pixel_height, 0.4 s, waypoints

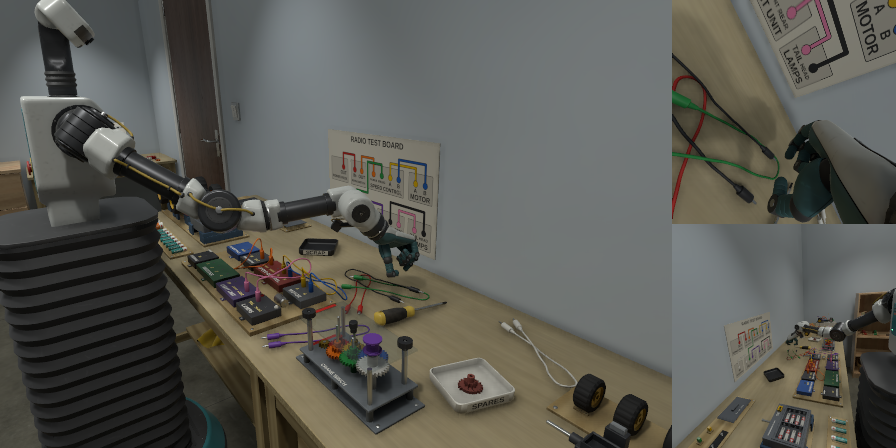R 154 473 1034, 27 93 -26, 69 0 73, 14, tips 17 27 106, 17 68 108, 6 43 74, -10 40 66, -22 39 59. Base. Camera 533, -1 31 95, 100 3 0

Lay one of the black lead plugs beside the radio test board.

R404282061500505500495t500503500i501496500m500500500r500500499l500500499 B500500500
